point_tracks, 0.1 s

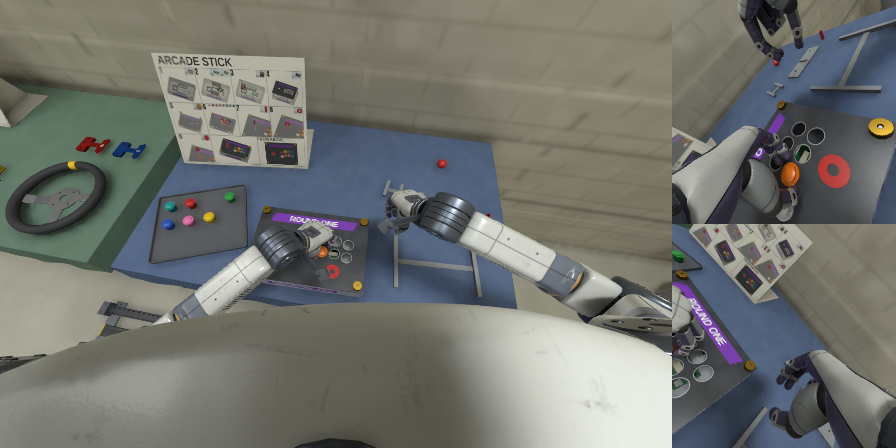R 156 -7 645, 0 47 88, -20 -86 46, 32, tips 15 23 124, 24 70 125, 6 71 125, -10 40 66, -21 39 59. L -41 75 701, 0 47 88, -62 69 -37, 37, tips 15 -20 124, 24 -72 126, 6 -72 125, -10 -42 57, -22 -41 51. Base. Head -3 62. Camera 729, 0 -47 -88
0: (406.0, 194.3, 0.539)
1: (397.5, 229.2, 0.633)
2: (391.3, 212.1, 0.657)
3: (0.015, 0.023, 0.124)
4: (0.024, 0.070, 0.125)
5: (0.006, 0.071, 0.125)
6: (-0.010, 0.040, 0.066)
7: (-0.021, 0.039, 0.059)
10: (318.1, 230.4, 0.595)
11: (314.2, 256.5, 0.690)
12: (326.9, 241.9, 0.711)
13: (0.015, -0.020, 0.124)
14: (0.024, -0.072, 0.126)
15: (0.006, -0.072, 0.125)
16: (-0.010, -0.042, 0.057)
17: (-0.022, -0.041, 0.051)
base: (0.000, 0.000, 0.000)
head: (-0.050, 1.080)

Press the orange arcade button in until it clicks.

0: (405.9, 194.3, 0.539)
1: (397.4, 229.2, 0.633)
2: (391.3, 212.2, 0.657)
5: (0.006, 0.070, 0.125)
10: (318.2, 229.1, 0.589)
11: (314.1, 255.6, 0.684)
12: (327.1, 240.8, 0.706)
14: (0.024, -0.073, 0.126)
15: (0.006, -0.073, 0.125)
16: (-0.010, -0.040, 0.062)
17: (-0.022, -0.039, 0.057)
